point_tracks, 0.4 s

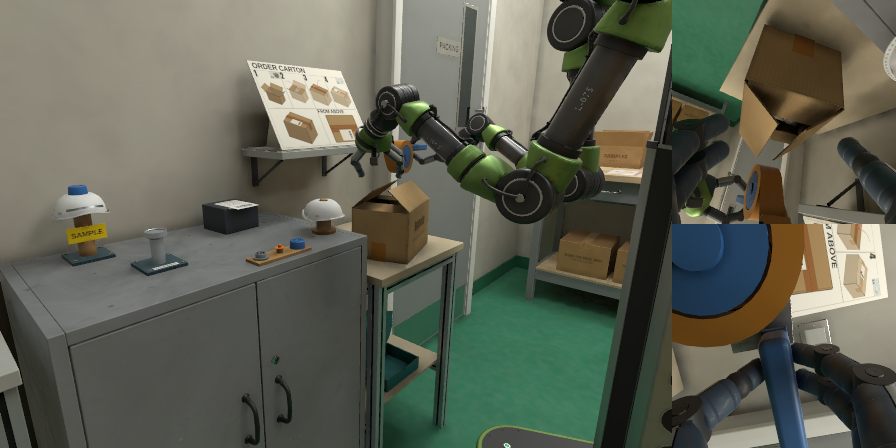R 266 -267 1413, -86 -14 49, 7 -98 -17, 16, tips 0 -20 145, 12 12 145, -12 14 146. L 118 -142 1100, 22 58 79, -97 3 25, 84, tips 0 51 146, 12 -50 147, -12 -50 146. Base. Camera 436, -1 -97 -25
0: (446.1, 147.7, 1.354)
1: (411.2, 151.1, 1.416)
2: (412.2, 140.7, 1.410)
3: (0.000, -0.020, 0.145)
4: (0.012, 0.012, 0.145)
5: (-0.012, 0.014, 0.146)
10: (372.1, 137.4, 1.005)
11: (359.8, 171.6, 1.113)
12: (398.0, 169.3, 1.087)
13: (0.000, 0.051, 0.146)
14: (0.012, -0.050, 0.147)
15: (-0.012, -0.050, 0.146)
base: (0.000, 0.000, 0.000)

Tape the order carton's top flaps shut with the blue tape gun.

0: (447.2, 148.3, 1.375)
1: (412.9, 149.0, 1.434)
2: (413.6, 143.1, 1.431)
3: (0.000, 0.008, 0.132)
4: (0.012, -0.010, 0.134)
5: (-0.012, -0.011, 0.133)
10: (372.6, 137.8, 1.017)
11: (360.8, 171.6, 1.125)
12: (398.7, 169.4, 1.097)
13: (0.000, 0.050, 0.146)
14: (0.012, -0.051, 0.147)
15: (-0.012, -0.049, 0.146)
